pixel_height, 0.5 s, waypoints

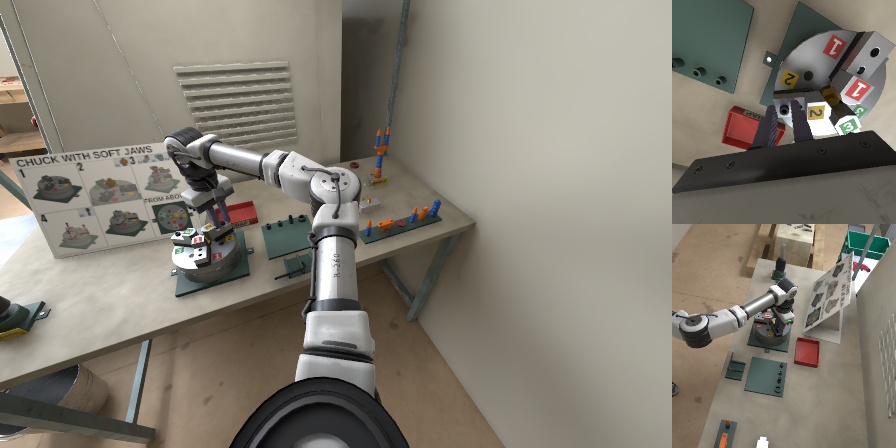R -330 428 488, 0 100 1, -50 1 -87, 20. Base. Camera 547, 0 67 74, 100 0 0

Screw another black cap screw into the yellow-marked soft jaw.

R221220119500370500500 B500500500
